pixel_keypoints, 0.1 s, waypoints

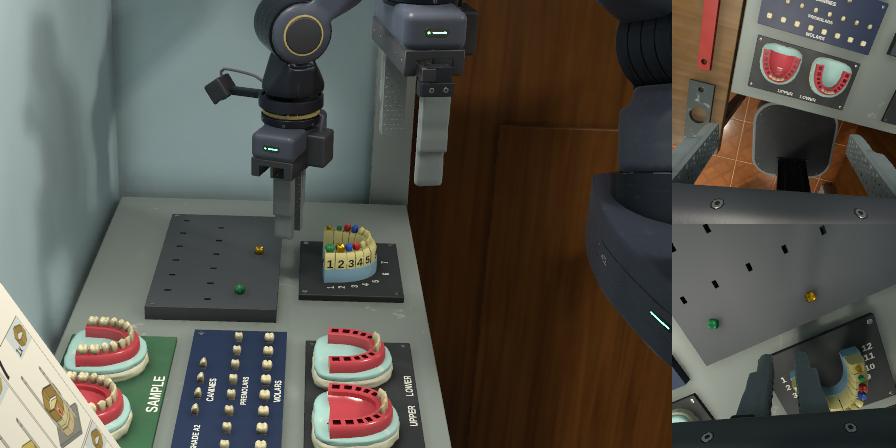R -53 -1 1256, -3 92 40, 32 -37 87, 17. L 60 -66 918, -4 92 40, -19 -40 90, 110. Base. Camera 580, 4 -92 -40

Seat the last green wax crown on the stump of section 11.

R417368473410533473423514474 L582162500 B500500500
